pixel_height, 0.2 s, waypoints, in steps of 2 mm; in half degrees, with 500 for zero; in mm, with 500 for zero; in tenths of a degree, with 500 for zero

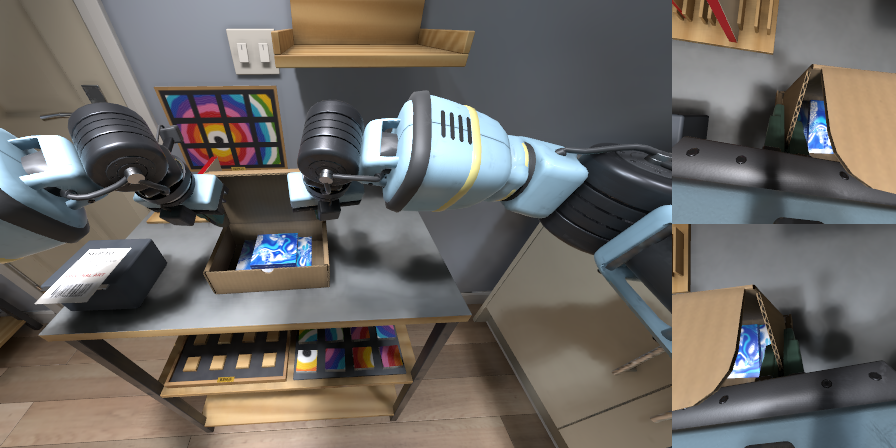R -27 283 378, -10 85 52, 98 0 20, 2. L -230 283 363, 2 85 52, 100 1 -6, 2. Base. Camera 1198, 0 64 77, 100 0 0

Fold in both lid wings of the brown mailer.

R320216454511513502498 L216220455512487499498 B500500500
